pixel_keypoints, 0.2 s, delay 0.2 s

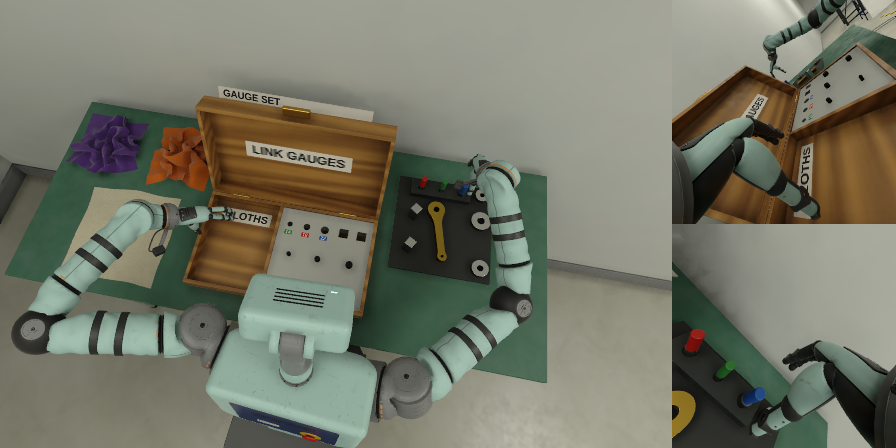R 378 -128 1098, 0 36 93, 19 -92 35, 80, tips 13 -7 104, 18 85 105, 3 86 105. L -324 1 1051, 24 26 93, -90 43 11, 81, tips 13 10 103, 18 -89 104, 3 -90 105. Base. Camera 1107, 0 -36 -93

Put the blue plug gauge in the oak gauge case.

R647400507631452510633413504t500512500i500491500m500490500 L352479500i500500500
